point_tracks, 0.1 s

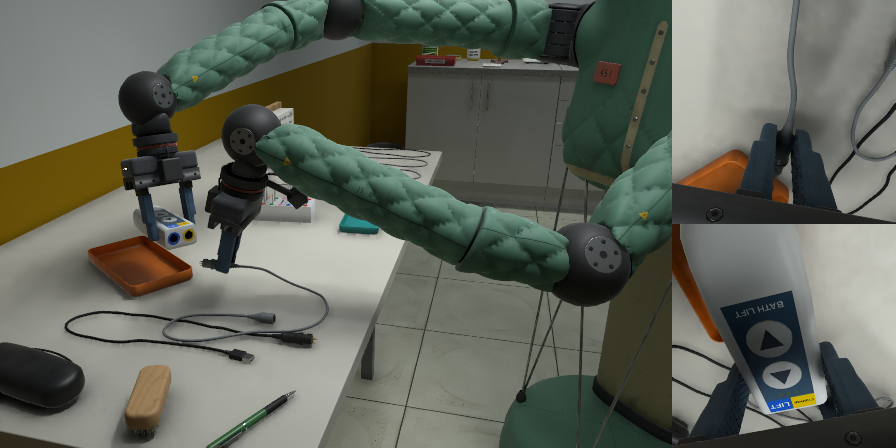R -266 8 964, 14 98 14, 76 -20 62, 55. L -172 59 929, -26 89 38, -18 34 -92, 14. Camera 444, 0 -93 -36
0: (157.5, 154.6, 0.947)
1: (149.1, 233.0, 0.941)
2: (191.8, 223.7, 0.987)
10: (240.0, 190.7, 0.883)
11: (221.2, 264.9, 0.913)
12: (228.7, 256.4, 0.944)

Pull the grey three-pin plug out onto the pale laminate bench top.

0: (134.8, 156.7, 0.959)
1: (131.2, 233.6, 0.957)
2: (168.4, 224.7, 0.997)
10: (232.3, 201.4, 0.898)
11: (216.2, 272.7, 0.934)
12: (220.1, 267.3, 0.952)
